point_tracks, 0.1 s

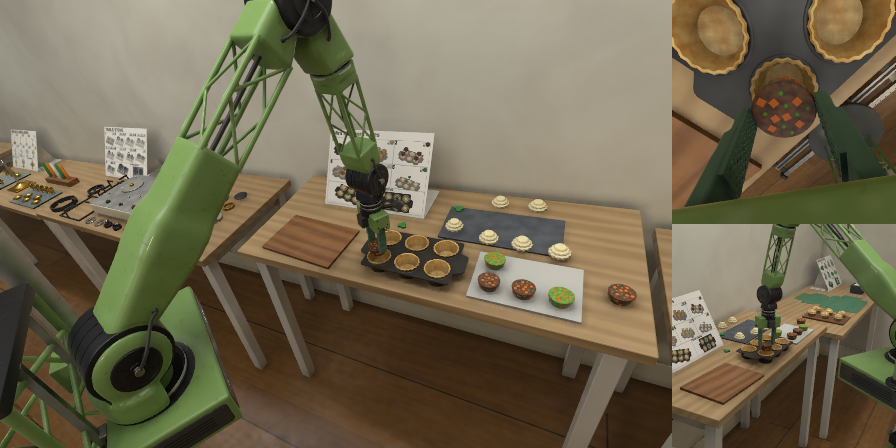R 127 64 1145, 18 79 58, 42 47 -78, 56. Base. Camera 822, -18 -79 -58
0: (371.6, 212.3, 1.075)
1: (370.4, 237.7, 1.175)
2: (382.8, 250.4, 1.116)
base: (0.000, 0.000, 0.000)

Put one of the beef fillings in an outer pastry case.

0: (372.5, 217.9, 1.087)
1: (372.0, 243.4, 1.183)
2: (382.8, 254.6, 1.132)
